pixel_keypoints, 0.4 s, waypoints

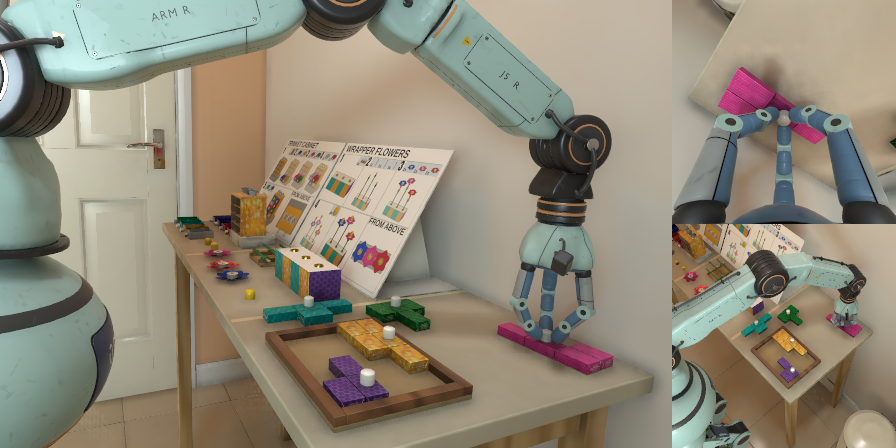R 290 144 675, -3 98 18, -64 -16 75, 13, tips 0 -15 146, 13 8 146, -12 7 146. Base. Camera 285, 4 -98 -18

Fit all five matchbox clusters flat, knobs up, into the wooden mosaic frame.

R716499491715631495698623488t500521486i475486480m525486480
